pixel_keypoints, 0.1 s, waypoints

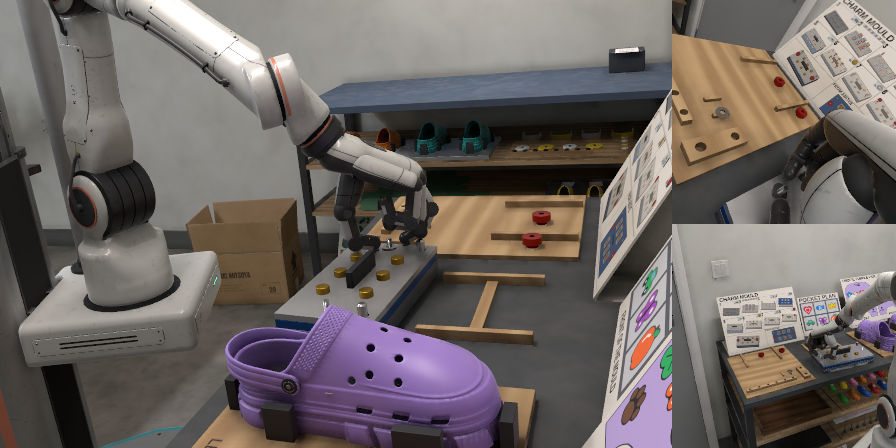R 82 37 1069, 13 94 32, 97 -18 13, 14, tips 24 42 154, 24 91 157, 9 62 98, -14 58 89, -31 57 79. Base. Camera 1224, -11 -94 -31

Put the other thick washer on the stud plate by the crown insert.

R545419500542539500567532501t500499500i500501500m500499507r500500502l500500500 B500500500
